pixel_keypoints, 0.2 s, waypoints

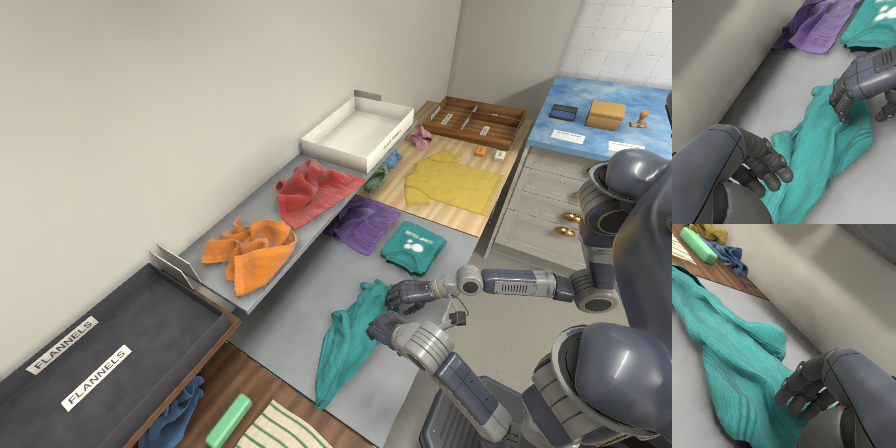R 196 270 1033, -34 64 68, -94 -27 -22, 41, tips 14 19 124, 21 75 125, 4 76 125, -13 76 122, -28 78 109. L 140 287 807, 8 70 71, 46 61 -65, 40, tips 15 -19 124, 21 -74 125, 4 -74 125, -13 -75 122, -28 -77 109. Base. Camera 978, -8 -70 -71

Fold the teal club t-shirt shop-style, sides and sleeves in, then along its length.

R581601506571633506551626504t500500500m500500500r500500500l500500500 L558637500564691497548657503t500500500i500500500m500500500r500500500l500500500 B500500500
